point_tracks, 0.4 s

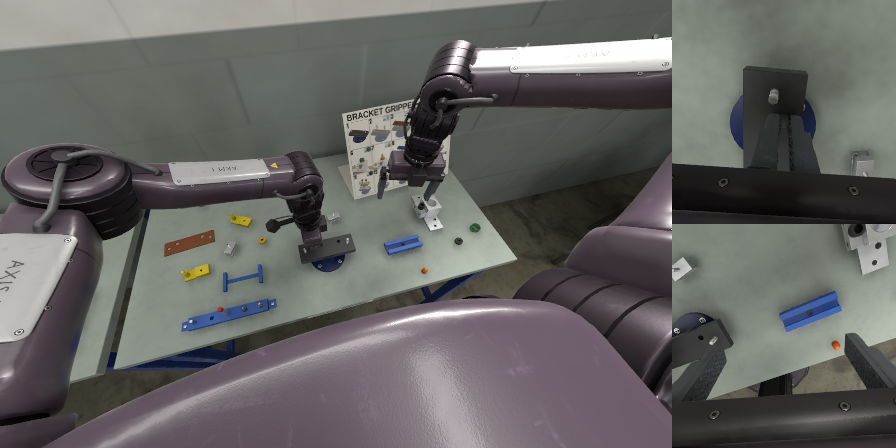R 174 -76 577, 0 54 84, 100 3 -2, 110. L -70 58 669, 0 54 84, -25 -81 52, 9. Base. Camera 677, 0 -54 -84
0: (417.3, 156.7, 0.476)
1: (377.4, 192.6, 0.578)
2: (428.1, 194.2, 0.576)
10: (307.3, 220.3, 0.568)
11: (310.6, 238.4, 0.677)
12: (312.5, 246.6, 0.662)
base: (0.000, 0.000, 0.000)

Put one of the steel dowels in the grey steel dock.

0: (417.2, 156.7, 0.476)
1: (377.4, 192.6, 0.578)
2: (428.1, 194.2, 0.576)
10: (307.5, 222.3, 0.575)
11: (311.0, 240.9, 0.681)
12: (312.3, 246.6, 0.671)
